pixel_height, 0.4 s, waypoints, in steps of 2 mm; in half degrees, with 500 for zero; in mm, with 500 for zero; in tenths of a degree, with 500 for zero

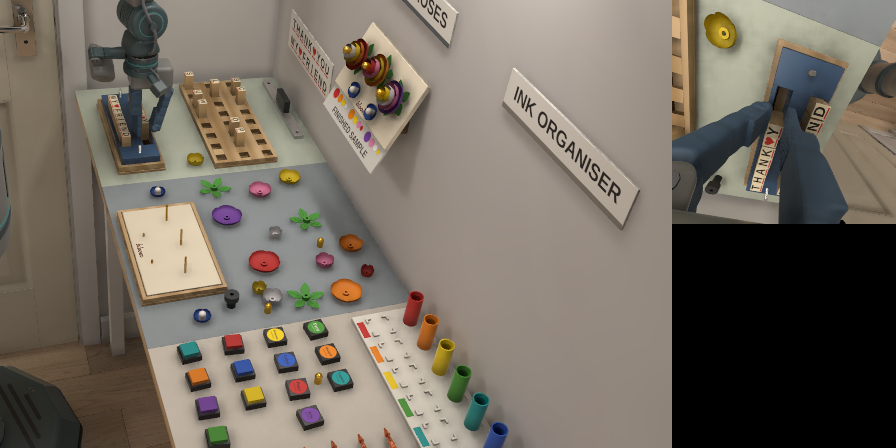R -273 984 1496, -2 100 0, -93 -2 -36, 17. Base. Camera 1886, 8 62 78, 99 -13 0

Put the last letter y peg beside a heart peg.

R140129448500499500515 B500500500
